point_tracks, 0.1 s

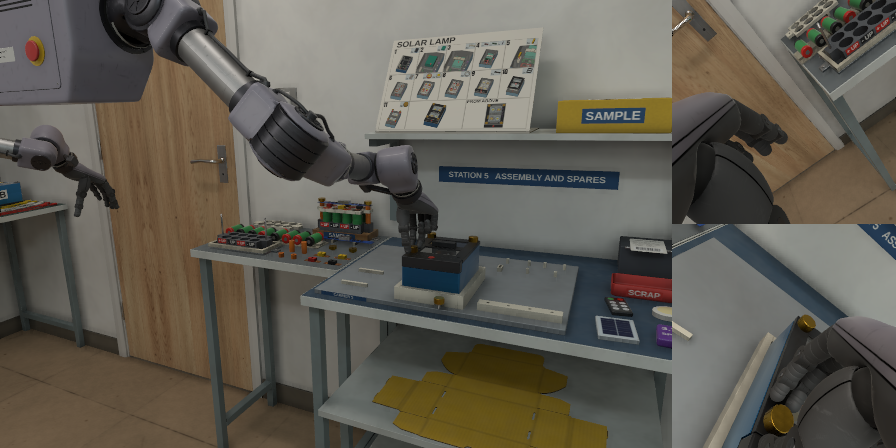R 172 49 1155, 4 97 23, 51 -21 83, 27, tips 14 26 124, 22 68 126, 5 68 125, -11 40 66, -27 37 59. L -681 -44 1439, 3 97 23, -48 22 -85, 96, tips 15 12 123, 26 -105 124, 5 -106 125, -16 -106 122, -40 -102 103. Base. Camera 451, -3 -97 -23
0: (410.3, 192.4, 1.128)
1: (406.3, 246.9, 1.136)
2: (414.3, 241.8, 1.175)
3: (0.014, 0.026, 0.124)
4: (0.022, 0.068, 0.126)
5: (0.005, 0.068, 0.125)
6: (-0.011, 0.040, 0.066)
7: (-0.027, 0.037, 0.059)
10: (89.2, 165.5, 1.411)
11: (76.7, 211.7, 1.390)
12: (112.7, 203.8, 1.488)
13: (0.015, 0.012, 0.123)
14: (0.026, -0.105, 0.124)
15: (0.005, -0.106, 0.125)
16: (-0.016, -0.106, 0.122)
17: (-0.040, -0.102, 0.103)
base: (0.000, 0.000, 0.000)

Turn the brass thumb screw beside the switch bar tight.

0: (411.8, 192.3, 1.127)
1: (411.0, 247.1, 1.132)
2: (411.4, 241.5, 1.177)
3: (0.015, 0.026, 0.124)
4: (0.022, 0.069, 0.126)
10: (89.2, 165.4, 1.411)
11: (76.7, 211.7, 1.390)
12: (112.7, 203.7, 1.488)
